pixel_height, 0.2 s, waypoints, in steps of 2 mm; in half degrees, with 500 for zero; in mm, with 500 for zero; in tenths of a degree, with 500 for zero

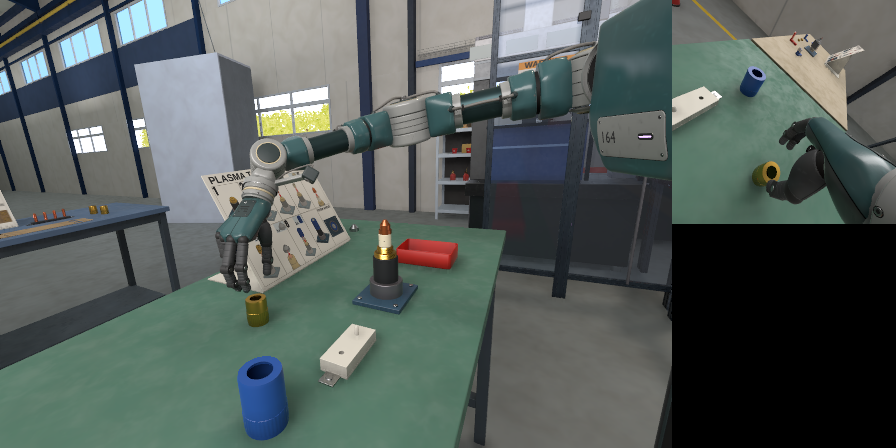R -159 220 530, 1 100 -1, -38 -1 -92, 56, tips 15 12 125, 24 82 125, 6 82 125, -10 40 66, -22 39 59. Base. Camera 1176, -2 24 97, 100 6 0

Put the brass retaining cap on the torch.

R253281472500501501501t500500500i500500500m500500500r500500500l501500499 B500500500
